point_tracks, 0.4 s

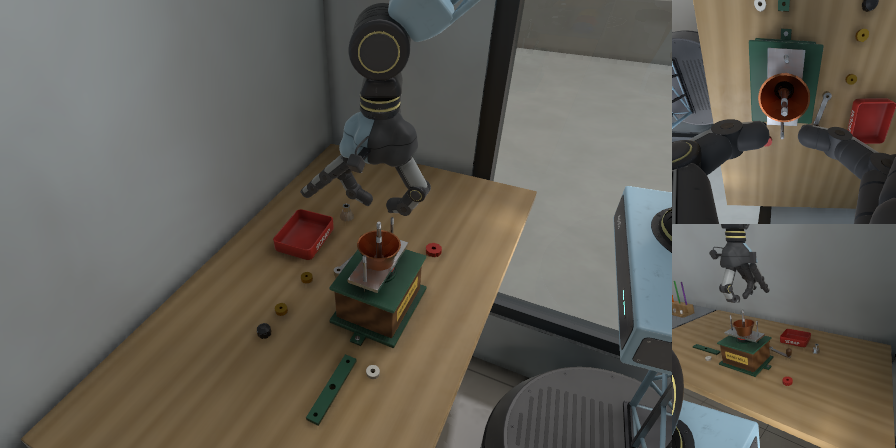R 74 -32 836, 5 77 63, -87 -27 40, 26, tips 0 -26 158, 30 125 157, 0 24 160, -30 121 160. Camera 767, -6 -77 -63
0: (378.9, 142.6, 0.760)
1: (390.9, 207.8, 0.827)
2: (366.2, 200.8, 0.846)
3: (0.000, -0.026, 0.158)
4: (0.030, 0.125, 0.157)
5: (0.000, 0.024, 0.160)
6: (-0.030, 0.121, 0.160)

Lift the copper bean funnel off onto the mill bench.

0: (378.0, 143.0, 0.761)
1: (392.8, 208.6, 0.826)
2: (363.1, 200.3, 0.848)
3: (0.000, -0.033, 0.166)
4: (0.030, 0.120, 0.161)
5: (0.000, 0.032, 0.167)
6: (-0.030, 0.121, 0.159)
